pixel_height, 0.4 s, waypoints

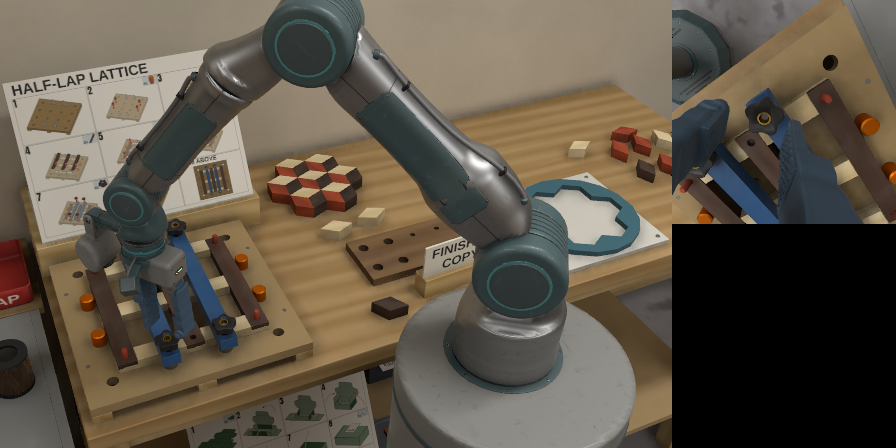R -268 947 986, -1 100 0, -90 -1 44, 48. Base. Camera 1077, 1 60 80, 100 -2 0

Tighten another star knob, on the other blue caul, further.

R147263237 B500500500
